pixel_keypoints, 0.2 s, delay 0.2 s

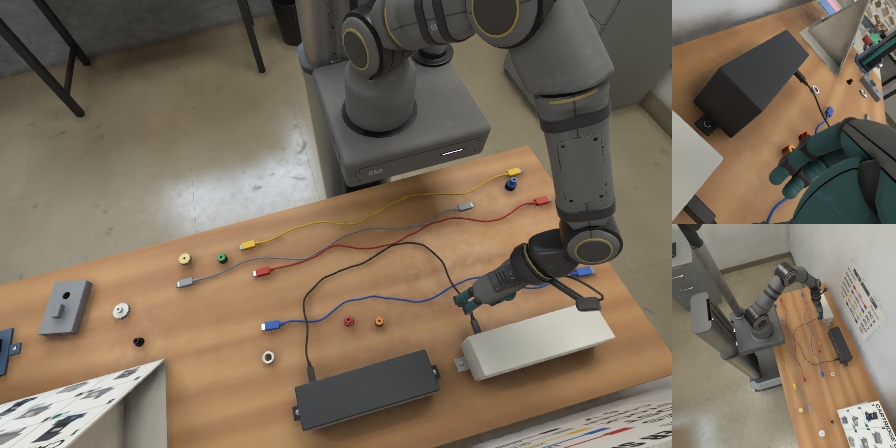R 251 140 648, 8 49 87, -97 23 -3, 31, tips 13 17 105, 18 61 105, 3 61 105. Base. Camera 769, -8 -48 -87

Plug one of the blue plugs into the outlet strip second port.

R666580500660610501629622500t500500500i500501500m500501500 B500500500
